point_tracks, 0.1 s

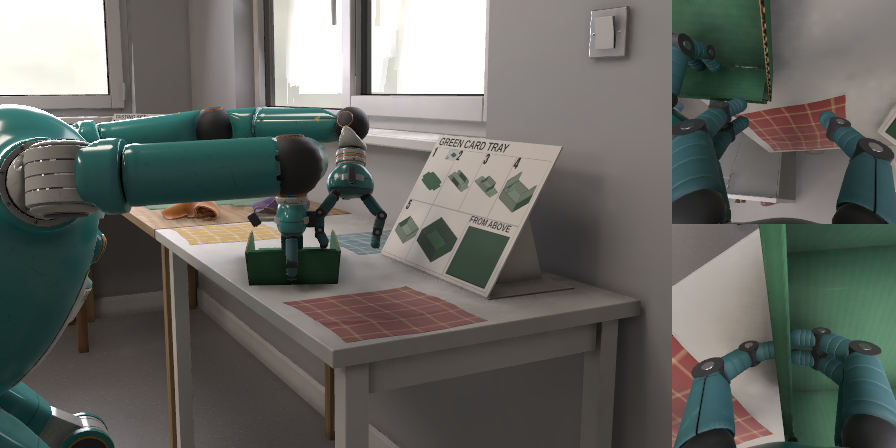R -84 105 1489, 0 99 16, -5 -16 99, 7, tips 0 -11 128, 12 12 131, -12 13 130. L 26 30 1481, -2 96 -27, 100 3 6, 80, tips 0 49 145, 12 -48 146, -12 -48 147. Base. Camera 365, -1 -99 -17
0: (290.8, 216.1, 1.470)
1: (291.1, 279.9, 1.476)
2: (291.1, 276.6, 1.502)
3: (0.000, -0.011, 0.128)
4: (0.012, 0.012, 0.131)
5: (-0.012, 0.013, 0.130)
10: (349.5, 178.8, 1.513)
11: (374.8, 239.7, 1.484)
12: (322.5, 238.0, 1.478)
13: (0.000, 0.049, 0.145)
14: (0.012, -0.048, 0.146)
15: (-0.012, -0.048, 0.147)
base: (0.000, 0.000, 0.000)

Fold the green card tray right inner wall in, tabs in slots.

0: (290.9, 216.4, 1.470)
1: (291.2, 280.0, 1.477)
2: (291.2, 277.0, 1.501)
3: (0.000, -0.010, 0.129)
4: (0.012, 0.011, 0.130)
5: (-0.012, 0.012, 0.130)
10: (349.5, 181.9, 1.514)
11: (374.8, 242.7, 1.485)
12: (322.6, 241.1, 1.479)
15: (-0.012, -0.048, 0.146)
